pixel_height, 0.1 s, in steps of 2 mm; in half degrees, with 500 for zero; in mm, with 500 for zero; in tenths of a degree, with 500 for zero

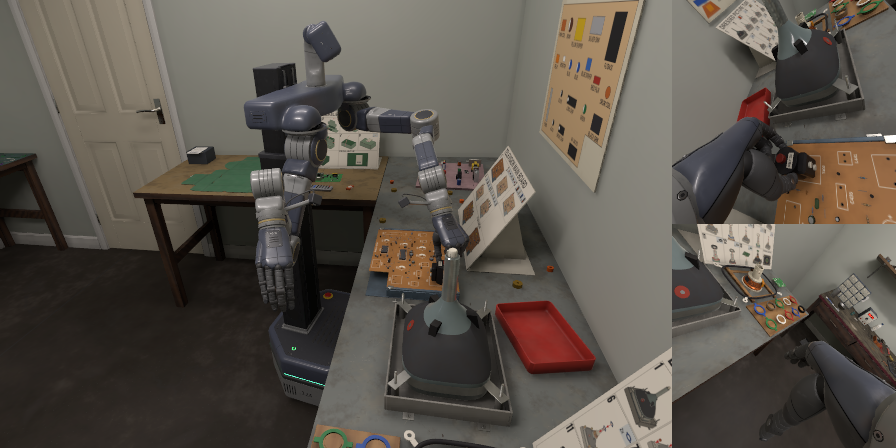R -140 528 725, 0 100 0, 15 0 -99, 96, tips 15 -12 123, 21 106 124, 4 106 125, -13 107 122, -28 104 102. L 261 618 919, -2 100 -1, -33 0 94, 21, tips 14 -22 124, 17 -72 126, 7 -45 63, -10 -43 56, -22 -42 51. Base. Camera 1443, -3 46 89, 100 6 0

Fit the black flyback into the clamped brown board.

R286287457500500500500 L442266409500500500485t505460484i505541482m500500500r500501500l501500500 B500500500
